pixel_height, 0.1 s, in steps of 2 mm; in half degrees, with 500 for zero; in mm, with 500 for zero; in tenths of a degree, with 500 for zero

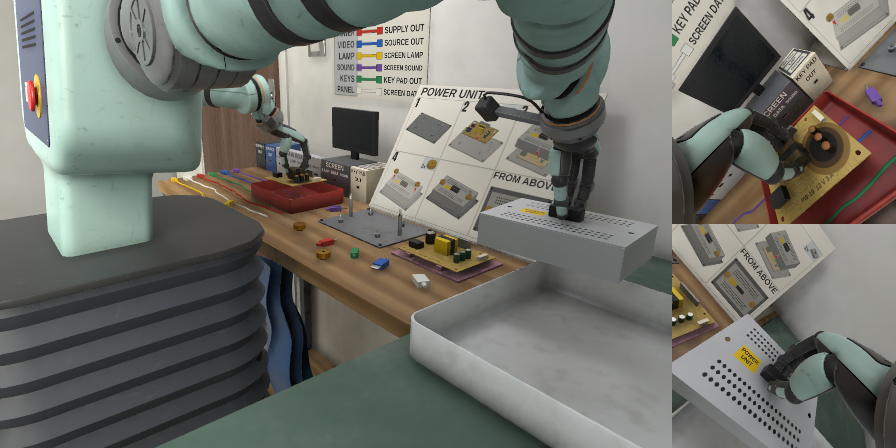R 285 179 589, 0 100 0, 74 0 67, 9, tips 12 28 104, 20 50 105, 5 50 105. L -100 247 1156, 0 100 0, -82 0 -58, 23, tips 13 -22 104, 20 -57 105, 5 -57 106. Base. Camera 1144, 0 32 95, 100 1 0

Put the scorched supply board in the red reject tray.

R566207483500500500491t502517494i498491497m499491496 L294170445501500500485t501483495i499508498m500508497 B500500500
